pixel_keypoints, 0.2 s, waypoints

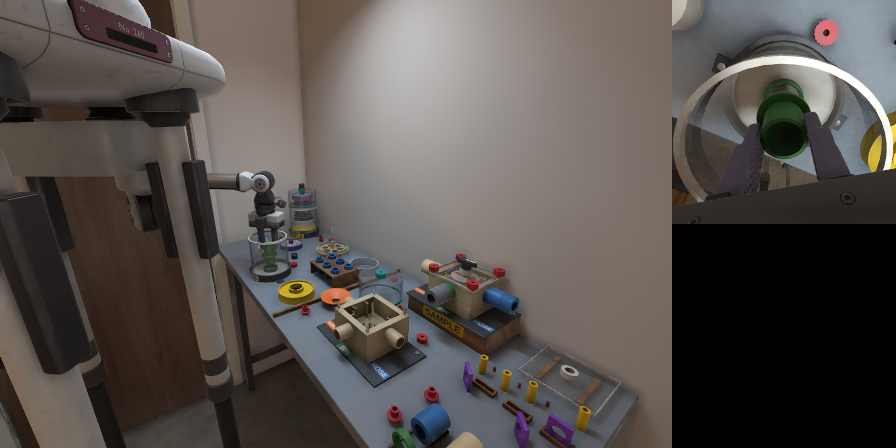R -233 77 1050, 2 95 31, 96 7 -28, 36. Base. Camera 491, -2 -95 -31

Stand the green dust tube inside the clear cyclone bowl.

R429487505427536503439538506
